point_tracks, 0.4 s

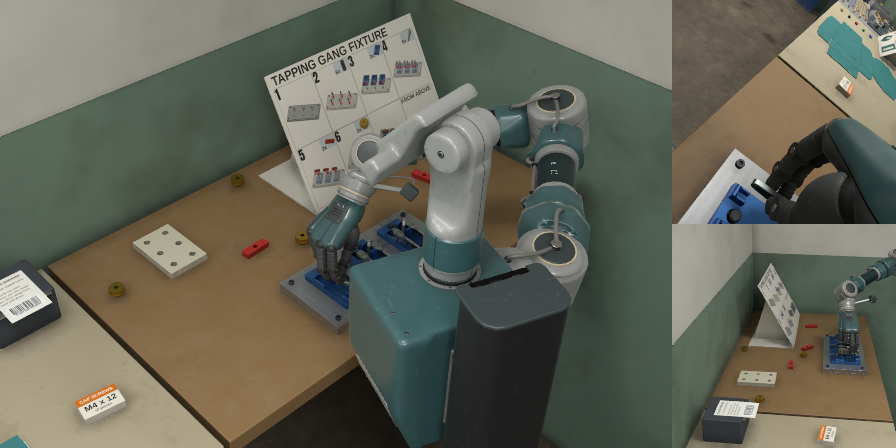R 3 88 1620, -1 83 56, -66 42 -62, 1, tips 16 39 124, 24 55 125, 8 53 126, -10 43 56, -22 42 51. Base. Camera 1159, 0 -78 -62
0: (337.4, 216.7, 1.552)
1: (340.5, 269.9, 1.626)
2: (332.9, 275.1, 1.614)
3: (0.016, 0.039, 0.124)
4: (0.024, 0.055, 0.125)
5: (0.008, 0.053, 0.126)
6: (-0.010, 0.043, 0.056)
7: (-0.022, 0.042, 0.051)
base: (0.000, 0.000, 0.000)

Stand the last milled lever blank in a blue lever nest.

0: (337.9, 224.8, 1.563)
1: (340.9, 277.0, 1.638)
2: (333.7, 282.2, 1.625)
3: (0.017, 0.058, 0.117)
4: (0.022, 0.047, 0.122)
5: (0.006, 0.043, 0.120)
6: (-0.011, 0.043, 0.055)
7: (-0.021, 0.041, 0.051)
